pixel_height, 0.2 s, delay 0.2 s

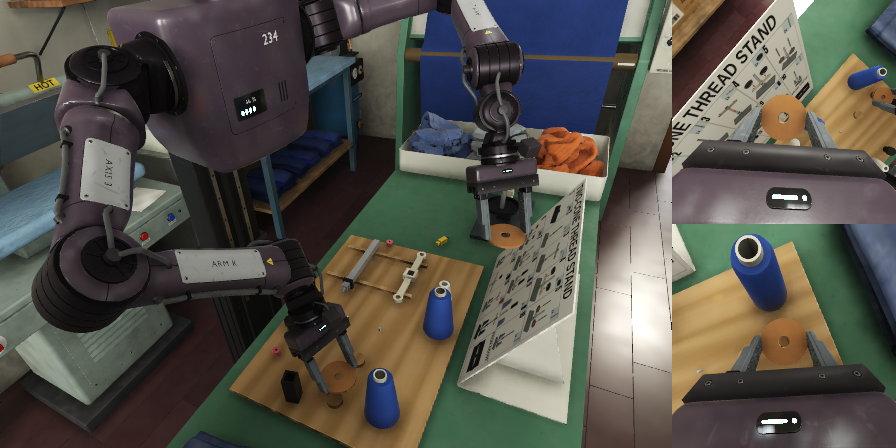R -60 684 499, 29 90 -31, -72 0 -69, 63. L 264 476 630, 7 91 -42, -99 0 -15, 63. Base. Camera 756, -5 57 82, 100 9 0

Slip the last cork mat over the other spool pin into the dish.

R362326144500500500491 L505228279500500500490 B500500500
